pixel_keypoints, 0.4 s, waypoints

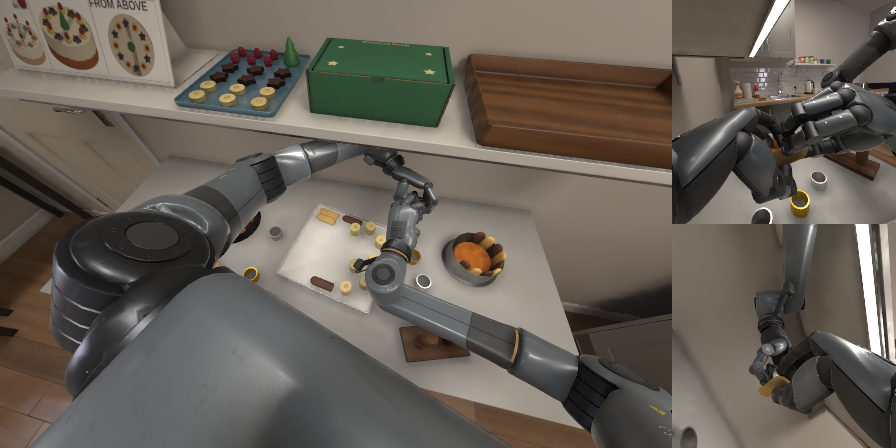R 197 -27 583, 63 -21 75, -8 -98 -20, 18, tips 17 31 123, 25 66 125, 6 64 124, -13 40 66. L 217 -26 609, 8 98 20, -88 -3 47, 12, tips 17 -26 108, 26 -65 109, 6 -43 70, -13 -40 62. Base. Head 30 56. Camera 659, 0 -56 -83

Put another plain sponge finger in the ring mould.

R554497500574491498574475502t500503500i500493500m500494501r500500501 L578417500574484497582484503t500500499i500502500m500500500r500500500 B500500500
